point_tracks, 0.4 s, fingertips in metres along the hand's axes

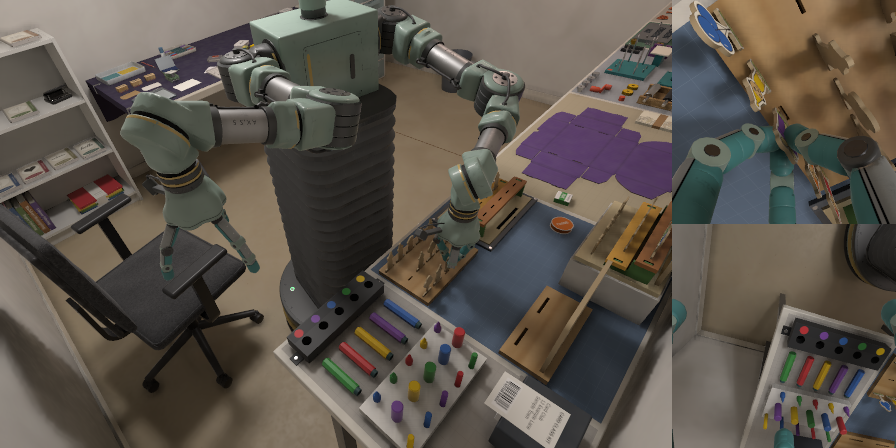R -208 46 670, 9 72 69, 84 -42 33, 142, tips 0 -82 147, 71 41 147, -71 41 147. L 273 83 924, 5 70 71, -71 -48 52, 1, tips 0 9 147, 6 -6 146, -6 -5 146. Base. Camera 781, -9 -72 -68
0: (190.3, 196.1, 0.587)
1: (167.6, 271.4, 0.643)
2: (257.0, 229.8, 0.697)
3 thumb: (0.000, -0.082, 0.147)
4 index: (0.071, 0.041, 0.147)
5 middle: (-0.071, 0.041, 0.147)
10: (458.7, 222.5, 0.838)
11: (446.1, 255.6, 0.929)
12: (453.5, 260.1, 0.919)
13 thumb: (0.000, 0.009, 0.147)
14 index: (0.006, -0.006, 0.146)
15 middle: (-0.006, -0.005, 0.146)
base: (0.000, 0.000, 0.000)

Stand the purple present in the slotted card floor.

0: (190.4, 195.8, 0.588)
1: (167.6, 271.2, 0.643)
2: (257.0, 229.6, 0.697)
10: (467.2, 189.0, 0.813)
11: (452.7, 226.1, 0.904)
12: (461.5, 231.0, 0.892)
13 thumb: (0.000, -0.008, 0.137)
14 index: (-0.009, 0.006, 0.134)
15 middle: (0.010, 0.006, 0.134)
